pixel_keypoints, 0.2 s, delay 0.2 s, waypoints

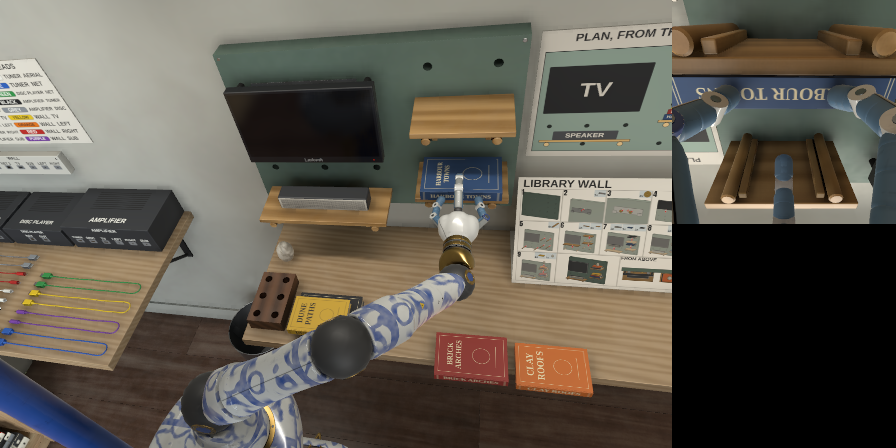R 289 -70 1131, 19 -75 64, -93 -35 -13, 80, tips 0 -48 147, 41 24 147, -42 24 147. Base. Camera 1186, -18 -66 -73

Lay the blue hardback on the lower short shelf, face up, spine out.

R620508505641462505601438504t500500500i501500499m500500500 B500500500
